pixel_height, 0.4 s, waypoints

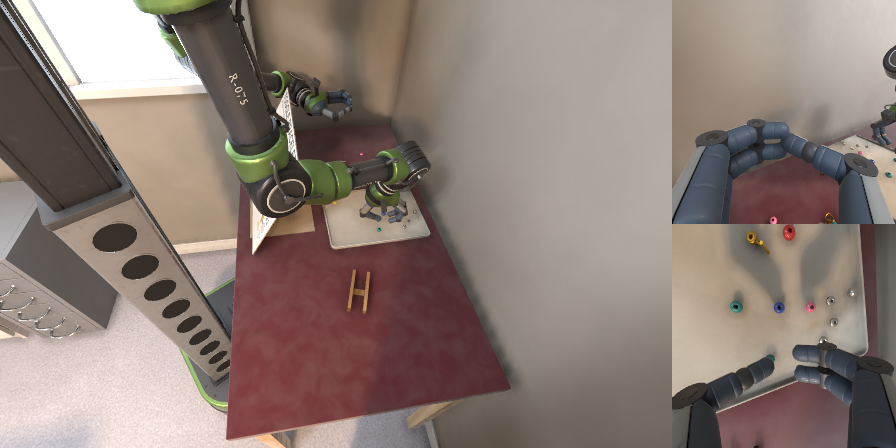R 160 691 593, 21 97 10, 98 -21 -1, 18, tips 0 -18 129, 12 17 131, -12 17 130. L 64 521 916, 97 -5 -25, -24 19 -95, 0, tips 0 5 129, 12 -4 130, -12 -4 130. Base. Camera 732, 2 77 64, 100 -2 0

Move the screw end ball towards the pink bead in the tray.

R394213049498438482500t500501500i500500500m500500500 L351106210t500499499i500501499m500501499
